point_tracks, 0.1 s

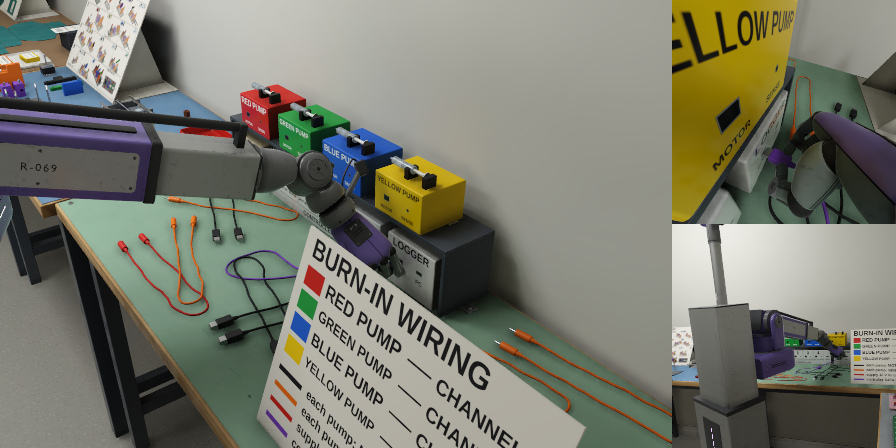R 92 83 1192, 32 60 73, 57 49 -66, 0, tips 18 34 105, 19 60 103, 7 32 70, -8 29 64, -17 31 56. Base. Camera 1530, -1 -86 -51
0: (367.6, 229.5, 1.104)
1: (383.2, 266.8, 1.199)
2: (390.2, 272.8, 1.185)
3: (0.018, 0.034, 0.105)
4: (0.019, 0.060, 0.103)
5: (0.007, 0.032, 0.070)
6: (-0.008, 0.029, 0.064)
7: (-0.017, 0.031, 0.056)
base: (0.000, 0.000, 0.000)

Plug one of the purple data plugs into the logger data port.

0: (365.6, 231.9, 1.101)
1: (381.7, 267.2, 1.197)
2: (389.1, 273.0, 1.185)
3: (0.020, 0.049, 0.096)
4: (0.022, 0.045, 0.095)
5: (0.007, 0.032, 0.069)
6: (-0.008, 0.029, 0.062)
7: (-0.016, 0.031, 0.057)
